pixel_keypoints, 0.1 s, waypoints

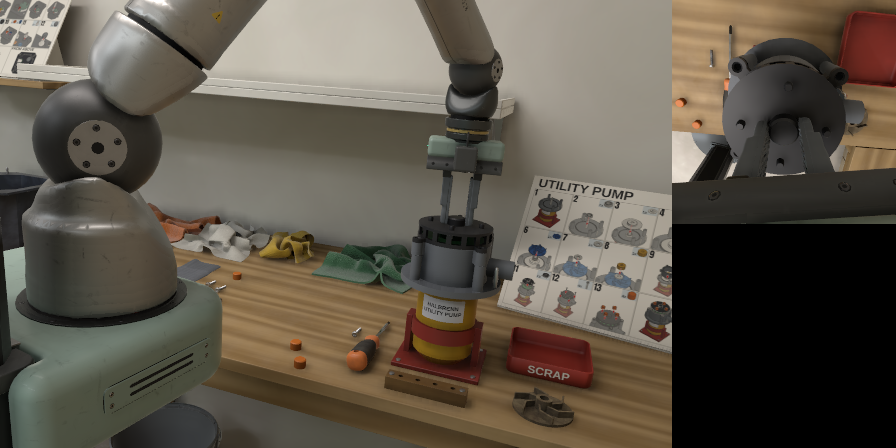R 190 -12 894, -7 97 25, 98 11 -15, 26. Base. Camera 448, 7 -97 -25

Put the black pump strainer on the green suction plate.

R629373501601484502637490499 B500500500
